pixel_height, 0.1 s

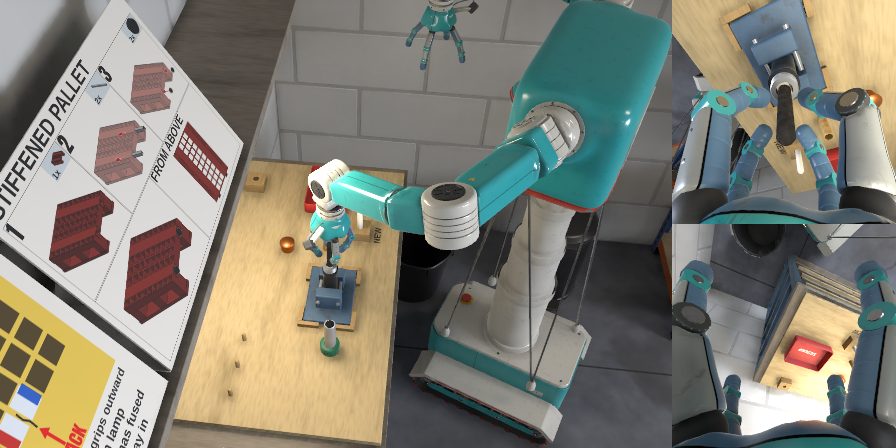R 247 1028 1507, 0 100 0, -49 0 -87, 126, tips 0 -73 123, 72 0 123, 0 72 123, -72 0 123. L -16 1195 993, -1 100 0, -96 -1 -27, 35, tips 0 24 123, 24 0 123, 0 -24 123, -24 0 123. Base. Camera 1388, 0 74 67, 100 0 0

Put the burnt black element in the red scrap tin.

R434049360r500500500 L329250189500500500499i500500500m500500500r500500500 B500500500
